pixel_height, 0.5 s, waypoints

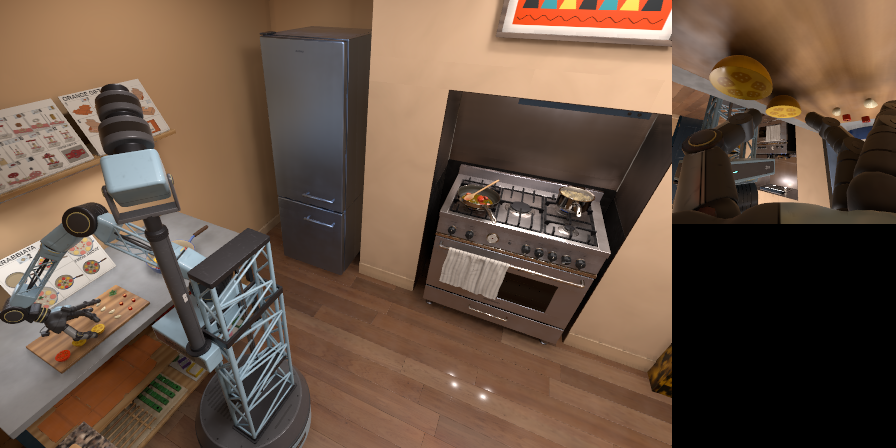R -1066 1230 974, 60 74 29, -40 -4 92, 59, tips 0 -43 176, 30 124 158, 0 40 178, -30 124 157. Base. Camera 1288, 0 57 82, 100 0 0

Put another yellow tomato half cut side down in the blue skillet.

R094328044500500500501t500500500i500501499m500500500r500500501 B500500500
